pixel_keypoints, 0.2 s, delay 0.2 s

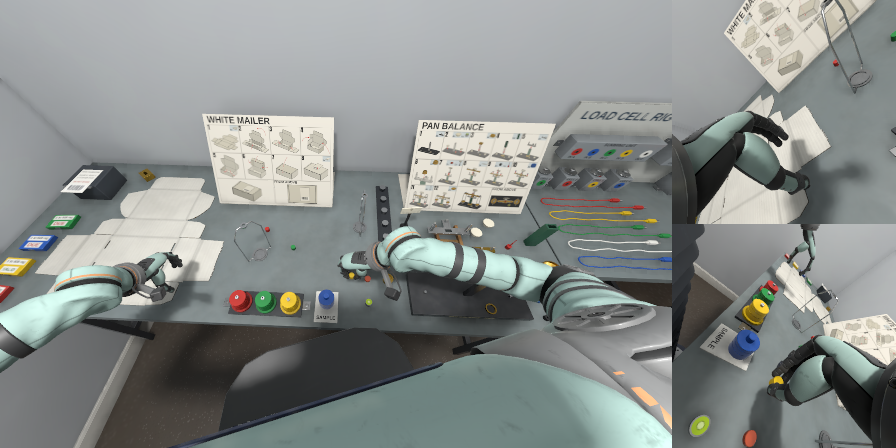R 39 136 602, -1 58 82, -95 -27 18, 8, tips 12 26 104, 18 46 106, 3 48 105. L -411 133 578, -1 58 82, 15 81 -57, 53, tips 12 -6 105, 18 -72 105, 3 -72 105. Base. Head -14 52. Camera 657, 1 -58 -82

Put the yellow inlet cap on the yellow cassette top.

R513543499514576500507573498t501507498i500493497m500499500 L303544507331600502340556510t500500500i501500501m500500500 B525575500 E501500
